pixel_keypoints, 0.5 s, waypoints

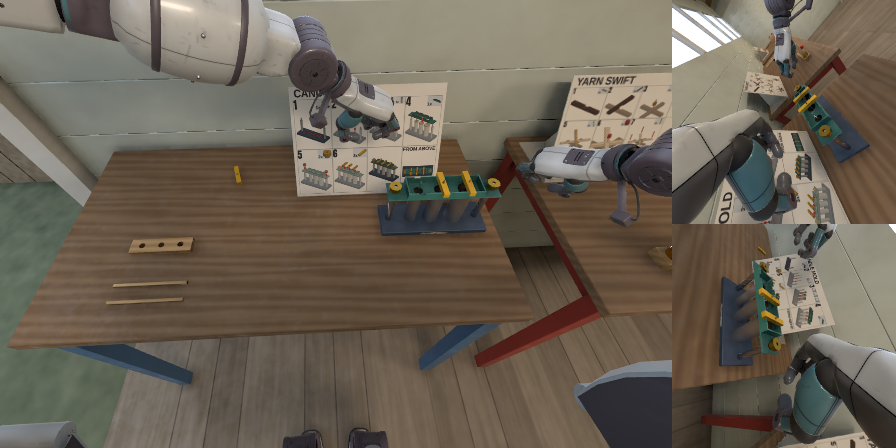R 488 -94 701, 31 21 93, -75 -55 38, 8, tips 24 38 133, 26 78 135, 9 54 93. L 68 -201 693, -3 30 95, -99 14 -7, 14, tips 24 -34 133, 26 -83 135, 9 -54 93. Base. Head -3 55. Camera 694, 0 -57 -82

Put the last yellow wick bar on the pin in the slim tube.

R724408500709441501700436498t500500500i500500500m500500499 L446296562447352551457349552t500500500i500500500m500500499 B500500500 E500500
